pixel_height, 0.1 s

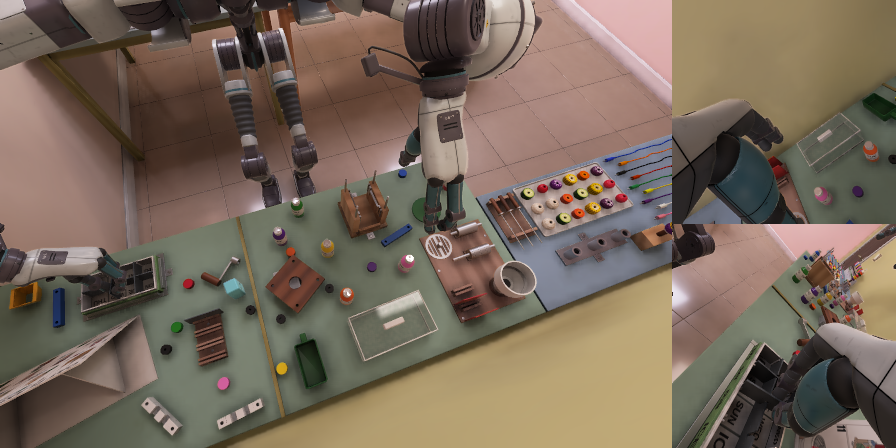R -533 706 173, 8 97 -23, 94 0 33, 3, tips 21 46 154, 30 69 155, 6 69 155. L 153 466 285, 0 100 0, -27 0 96, 119, tips 22 14 152, 30 -130 154, 6 -130 154. Base. Camera 767, 0 91 42, 100 0 0

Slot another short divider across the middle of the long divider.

R109283061500500500498t500505500i500495500m500496500 L419190300
